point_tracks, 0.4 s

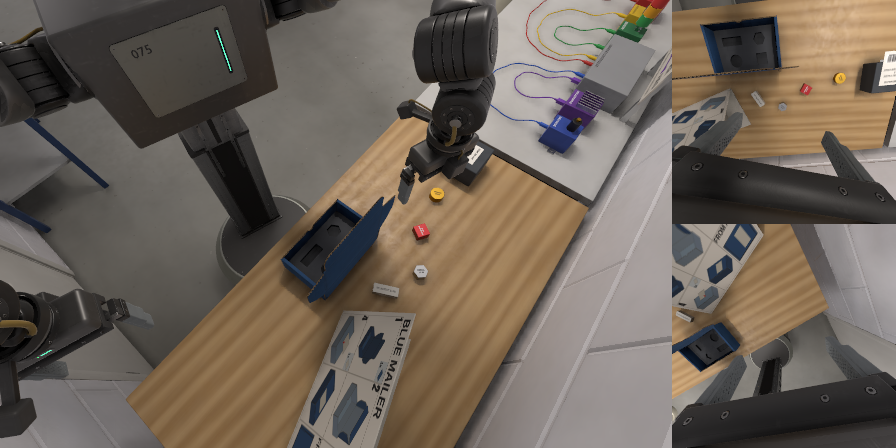R -323 167 461, 2 44 90, -85 48 -22, 110. L 179 -80 646, 2 44 90, 85 -48 22, 110. Base. Camera 927, -2 -44 -90
0: (28.7, 330.6, 0.353)
1: (147.4, 318.1, 0.475)
2: (53.0, 370.8, 0.447)
10: (444.6, 140.9, 0.539)
11: (453.2, 166.9, 0.661)
12: (400.4, 197.3, 0.632)
base: (0.000, 0.000, 0.000)

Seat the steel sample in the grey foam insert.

0: (29.1, 331.9, 0.353)
1: (147.6, 319.0, 0.475)
2: (53.3, 371.8, 0.447)
10: (443.4, 152.6, 0.558)
11: (448.1, 184.7, 0.670)
12: (406.2, 197.3, 0.659)
base: (0.000, 0.000, 0.001)
